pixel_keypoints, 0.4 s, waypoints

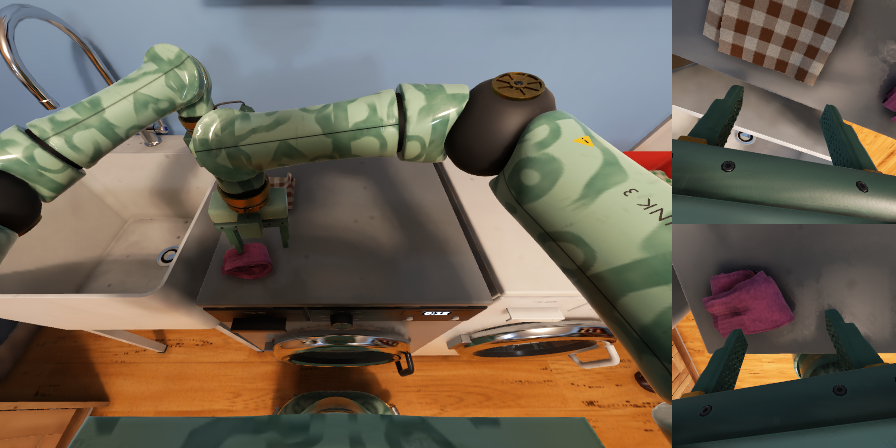R -142 36 433, -8 63 77, 98 -8 16, 75. L -251 -114 532, 1 60 80, 17 79 -59, 74. Base. Head 0 52. Camera 1297, 0 -62 -79

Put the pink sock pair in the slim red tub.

R402462505393531504443526503 L373355508392446507400407507 B500500500 E501500
